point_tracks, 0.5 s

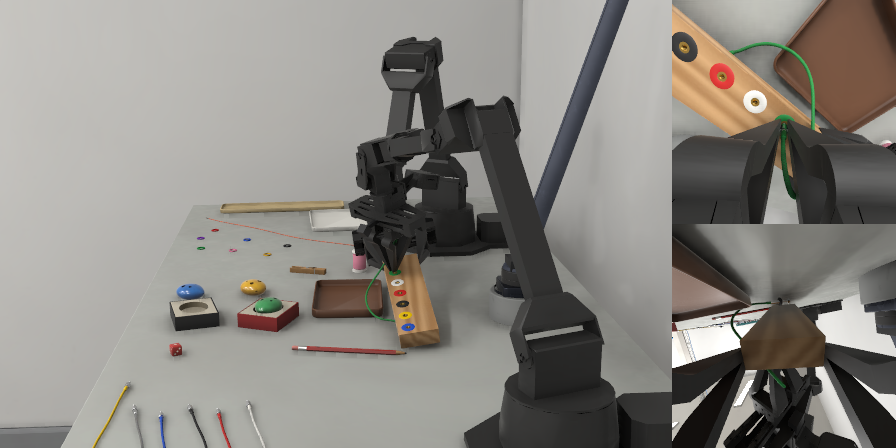R 111 63 1614, 5 41 -91, 99 -16 -2, 60. L 97 67 1564, 17 89 42, -63 -23 74, 6. Camera 527, -2 -97 -24
0: (391.7, 230.7, 1.724)
1: (376.5, 263.4, 1.615)
2: (422.0, 255.8, 1.614)
10: (382.2, 198.5, 1.513)
11: (387.8, 260.9, 1.573)
12: (398.2, 264.9, 1.554)

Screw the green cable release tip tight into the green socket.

0: (391.7, 230.7, 1.724)
1: (377.6, 263.1, 1.615)
2: (420.6, 256.0, 1.614)
10: (382.2, 198.5, 1.513)
11: (394.4, 260.0, 1.572)
12: (391.1, 266.1, 1.555)
